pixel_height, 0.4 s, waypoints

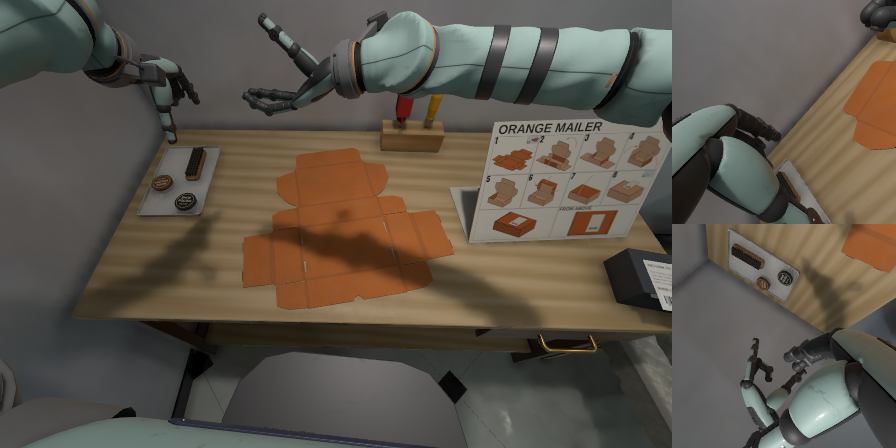R -107 201 397, -89 -35 28, -38 92 -7, 81, tips 13 -10 103, 18 89 104, 3 90 105. L -247 286 395, 0 100 0, -9 0 -100, 61, tips 13 11 103, 13 -89 104, 5 -37 62. Base. Head 5 52. Camera 653, -1 84 55, 100 1 0

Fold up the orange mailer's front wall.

R279081398410540546500t500500500i500500500m500500500 L183116368500500500500t500500500i501500500m500500500 E499499
